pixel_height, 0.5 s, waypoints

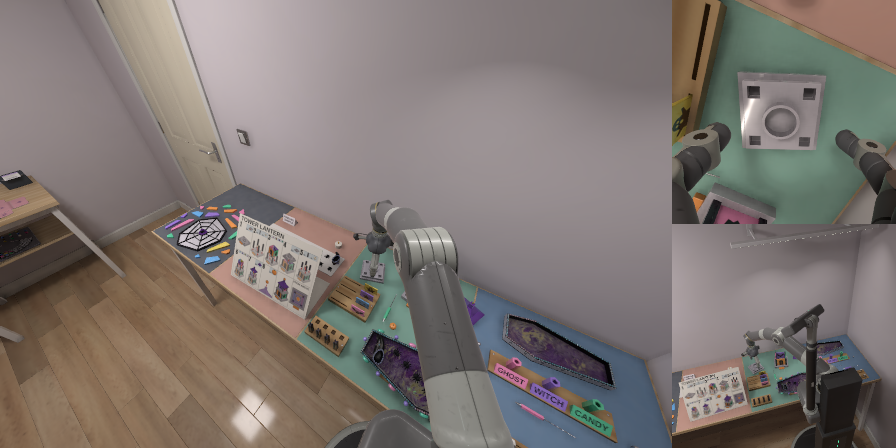R 174 790 641, 1 100 2, 24 -2 97, 103, tips 0 -64 176, 30 125 156, 0 62 178, -30 123 159. Base. Head 33 42. Camera 868, 0 66 75, 100 0 0

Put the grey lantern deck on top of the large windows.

R373263058500499500501t500502500i500500500m500499500r500503497 B500500500
